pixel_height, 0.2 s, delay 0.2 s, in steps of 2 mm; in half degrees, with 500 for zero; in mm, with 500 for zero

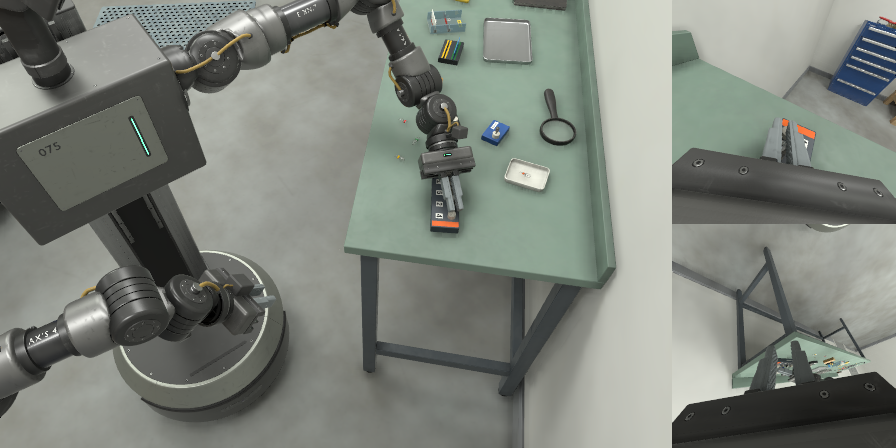R -173 861 460, 42 76 49, -69 -8 72, 20. L 208 944 710, 14 40 -90, -99 0 -15, 8. Camera 1811, -4 81 58, 100 5 0

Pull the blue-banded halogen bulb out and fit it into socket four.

R262295475 L454206431516500503493
